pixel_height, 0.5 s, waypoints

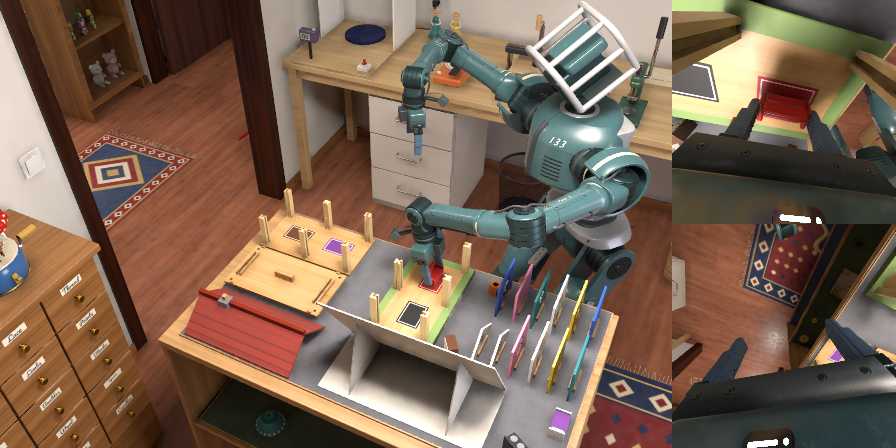R 160 1161 1735, 0 100 0, 11 -1 -99, 110. L 184 1352 1361, 18 98 -10, 50 0 87, 65. Base. Camera 1419, -4 65 76, 100 6 0

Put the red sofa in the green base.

R413139258500499500500 L432272061500501500494 B500500500
